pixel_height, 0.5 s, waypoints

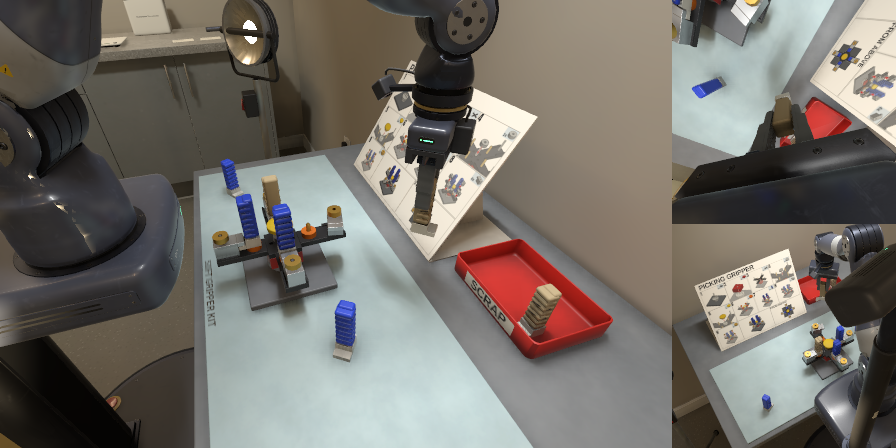R 123 273 425, 0 100 1, 42 0 91, 24. Base. Camera 466, -2 61 80, 100 3 0

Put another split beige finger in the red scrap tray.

R521224162500571499477 B500500500
